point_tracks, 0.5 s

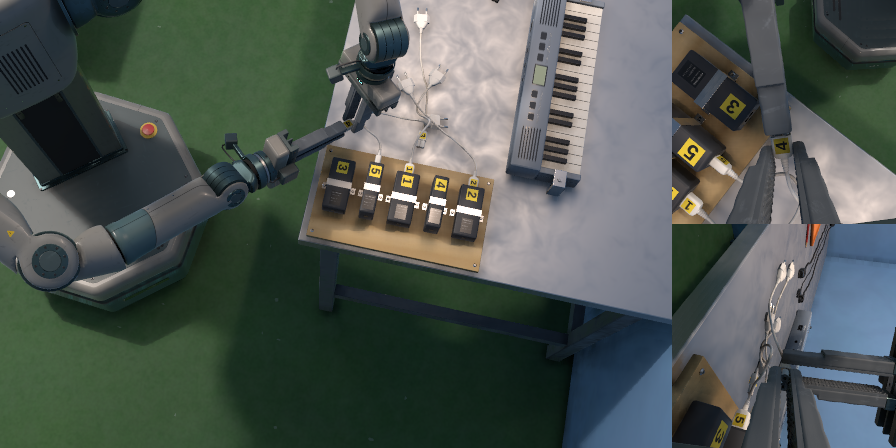R 3 -184 1671, 81 -44 39, 20 -42 -88, 7. L 35 -205 1679, -19 43 88, -56 -78 27, 19. Camera 2430, 2 -30 -95
0: (286.0, 154.6, 1.624)
1: (335.1, 133.4, 1.683)
2: (337.9, 126.3, 1.659)
10: (365.7, 84.8, 1.573)
11: (347.0, 112.4, 1.684)
12: (358.1, 127.1, 1.674)

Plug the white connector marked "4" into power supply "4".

0: (286.0, 154.2, 1.624)
1: (335.5, 132.1, 1.680)
2: (337.6, 126.9, 1.662)
10: (365.6, 84.6, 1.574)
11: (344.6, 109.0, 1.687)
12: (360.0, 129.9, 1.672)
